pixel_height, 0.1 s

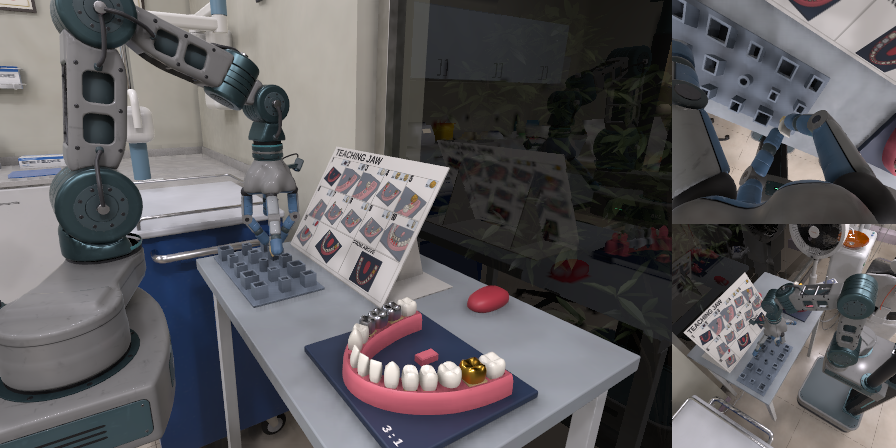R -132 268 784, 0 100 1, 22 1 -97, 160, tips 0 -126 136, 14 0 159, 0 125 137, -14 0 159. Base. Camera 383, 0 30 96, 100 0 0

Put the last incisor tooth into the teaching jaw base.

R283245116499509500500i488500495m500500500r513500494 B500500500
